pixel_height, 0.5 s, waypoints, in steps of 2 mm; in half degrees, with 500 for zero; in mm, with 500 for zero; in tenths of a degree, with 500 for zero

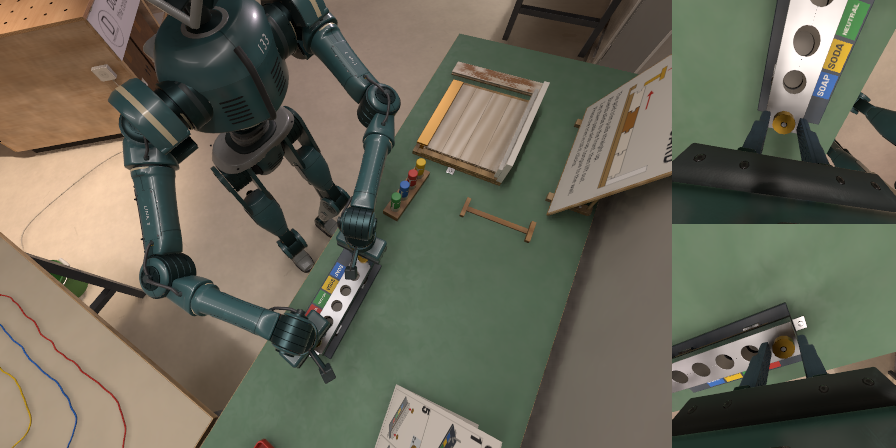R -150 767 51, 0 100 1, -62 1 -78, 38. L -27 766 258, 0 100 0, -87 0 49, 38. Base. Camera 1663, -12 90 42, 99 13 0

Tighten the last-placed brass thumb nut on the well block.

R314340448500372500500 L362256448500371499500 B500500500
